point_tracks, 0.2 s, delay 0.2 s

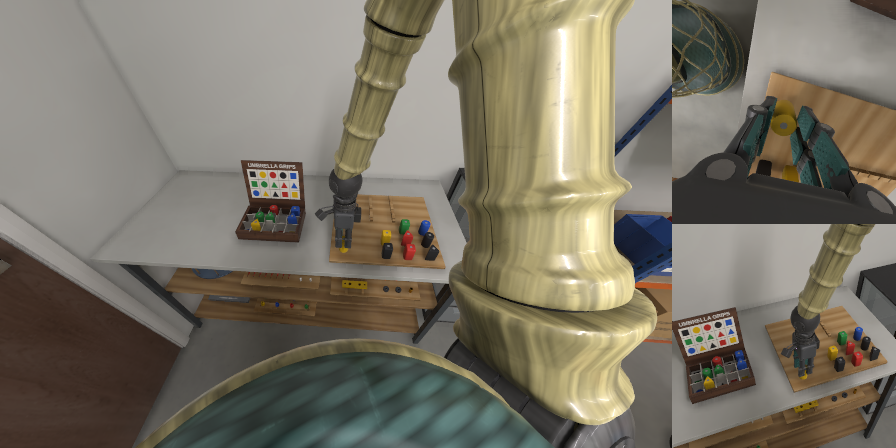R 25 48 745, 0 69 72, 7 -72 69, 31. Base. Head -24 46. Camera 661, 0 -70 -72
0: (343.5, 211.1, 0.658)
1: (342.3, 243.5, 0.727)
2: (343.0, 231.9, 0.762)
base: (0.000, 0.000, 0.000)
head: (-0.418, 0.799)

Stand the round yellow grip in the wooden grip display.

0: (324.5, 190.2, 0.648)
1: (325.1, 224.3, 0.719)
2: (326.4, 215.7, 0.747)
